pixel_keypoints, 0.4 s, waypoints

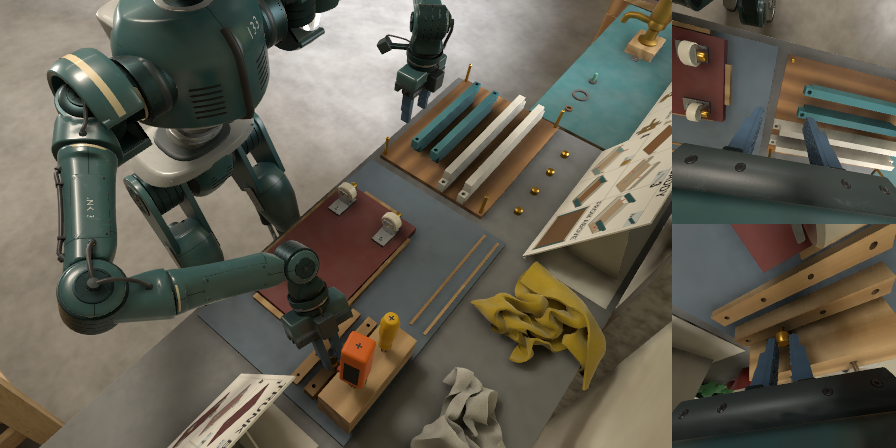R -5 242 940, 29 86 42, 82 -45 35, 15. L 169 -247 1133, -2 59 81, 65 -61 46, 50. Base. Camera 963, 2 -59 -81

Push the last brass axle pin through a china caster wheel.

R475608474489697477502684475 L585258500 B500500500
